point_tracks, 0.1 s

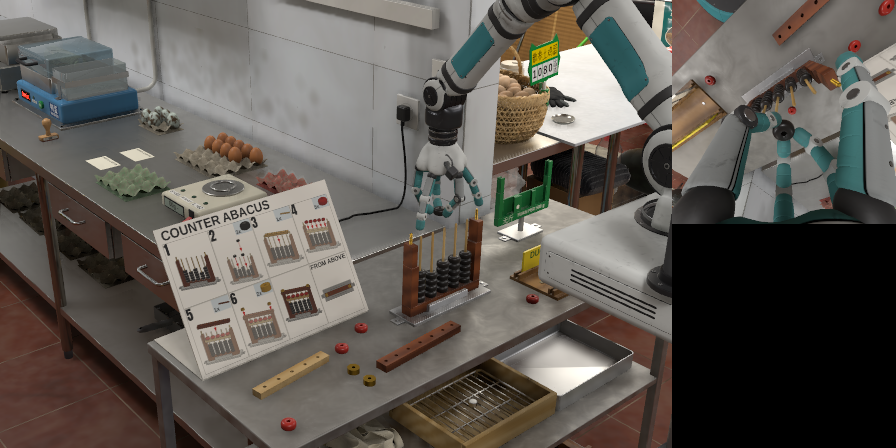R 219 -33 1906, 1 91 42, -66 -31 69, 23, tips 0 -19 146, 90 -29 145, 11 16 146, -12 16 146, -90 -29 145. Base. Camera 987, 0 -91 -41
0: (441.1, 153.8, 1.856)
1: (446.4, 210.4, 1.891)
2: (431.4, 204.4, 1.921)
3: (0.000, -0.019, 0.146)
4: (0.090, -0.029, 0.145)
5: (0.011, 0.016, 0.146)
6: (-0.012, 0.016, 0.146)
7: (-0.090, -0.029, 0.145)
base: (0.000, 0.000, 0.000)

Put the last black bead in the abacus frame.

0: (435.4, 157.0, 1.844)
1: (437.8, 213.0, 1.883)
2: (428.3, 208.9, 1.903)
3: (0.000, -0.010, 0.142)
4: (0.089, -0.029, 0.145)
5: (0.007, 0.010, 0.143)
6: (-0.007, 0.011, 0.143)
7: (-0.089, -0.029, 0.145)
